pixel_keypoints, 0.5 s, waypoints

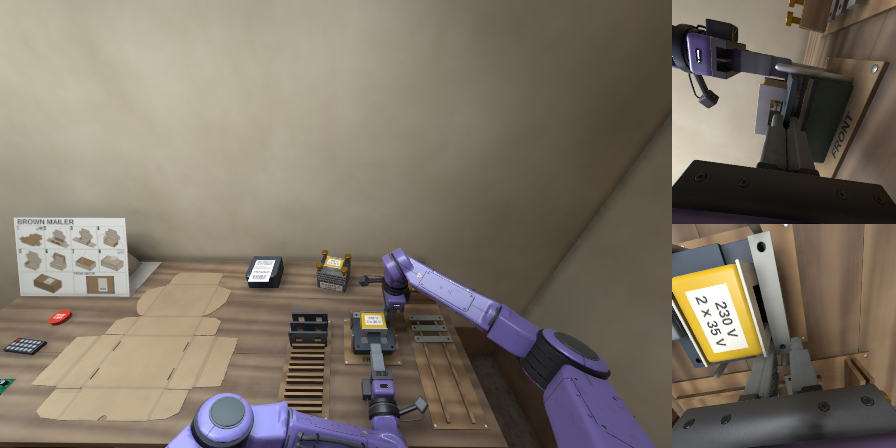R 166 283 725, 0 83 56, 2 -56 83, 19. L 111 352 641, 1 -54 84, -1 84 54, 6. Base. Camera 1564, 0 -83 -56

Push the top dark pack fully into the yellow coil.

R557594497553643489550621506 L545762502537692508539679496 B500500500
